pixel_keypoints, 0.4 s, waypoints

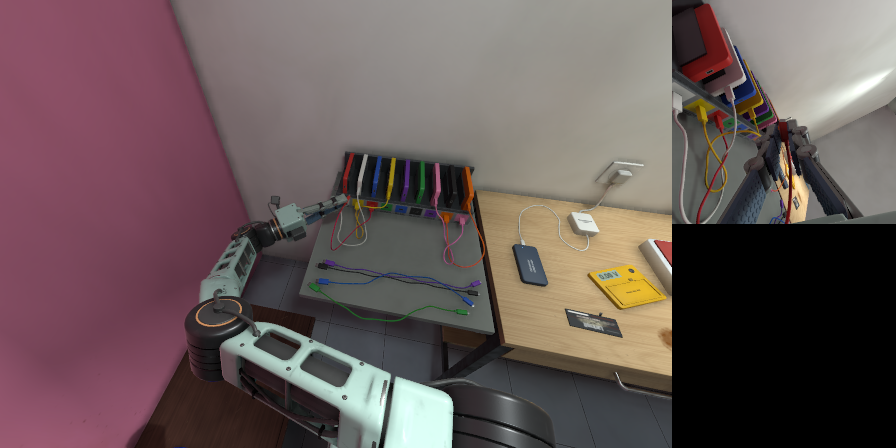R 11 -63 781, 90 -40 19, -2 -48 -88, 12. Base. Camera 697, 0 -65 -76

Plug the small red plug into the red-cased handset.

R466491573498461566496455584
